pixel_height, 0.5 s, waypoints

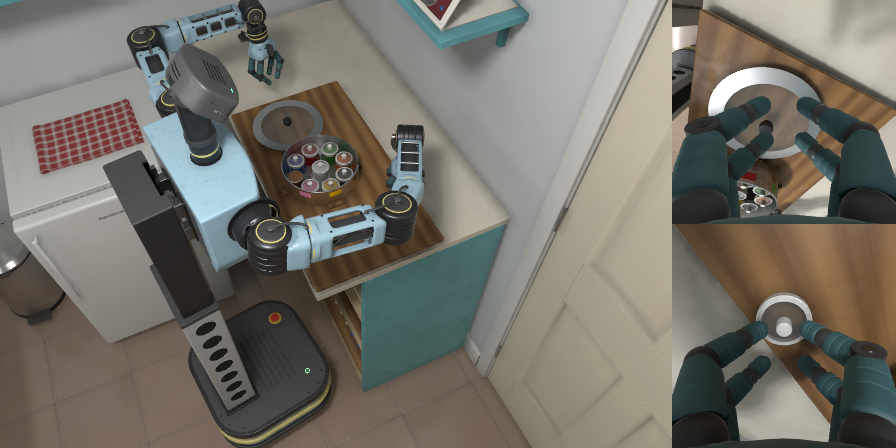R 151 1292 1058, 1 99 11, -100 0 7, 25, tips 19 -21 131, 19 21 131, -19 21 131, -19 -21 131. L -251 1187 1422, 9 99 -7, 65 0 76, 21, tips 18 18 131, 19 -19 131, -19 -18 131, -19 18 131. Base. Camera 1337, -3 81 58, 100 4 0

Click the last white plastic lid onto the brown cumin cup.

R404185044500500500490t500505500i500495501m500495500r500505500 L267075150500500500501t500500500i500500500m500500500r500500500 B500500500
